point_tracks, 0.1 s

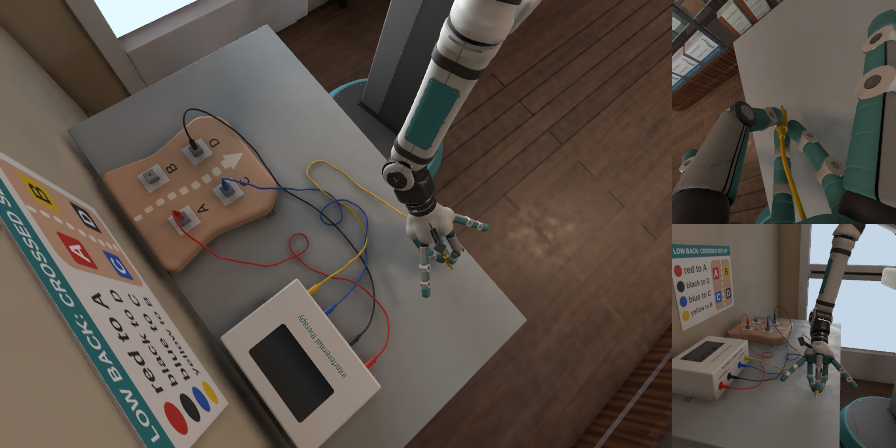R 248 73 807, 46 72 52, -54 -23 81, 7, tips 0 -17 147, 105 -34 136, 6 6 147, -7 5 147, -104 -34 137. Base. Camera 804, 11 -28 -95
0: (426.6, 216.8, 0.745)
1: (448.7, 257.1, 0.797)
2: (439.5, 253.5, 0.818)
3: (0.000, -0.017, 0.147)
4: (0.105, -0.034, 0.136)
5: (0.006, 0.006, 0.147)
6: (-0.007, 0.005, 0.147)
7: (-0.104, -0.034, 0.137)
base: (0.000, 0.000, 0.000)

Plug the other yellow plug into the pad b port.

0: (428.5, 215.7, 0.736)
1: (449.5, 256.1, 0.791)
2: (442.5, 253.4, 0.807)
3: (0.000, -0.011, 0.144)
4: (0.102, -0.033, 0.139)
5: (0.001, 0.002, 0.144)
6: (-0.001, 0.002, 0.144)
7: (-0.102, -0.033, 0.138)
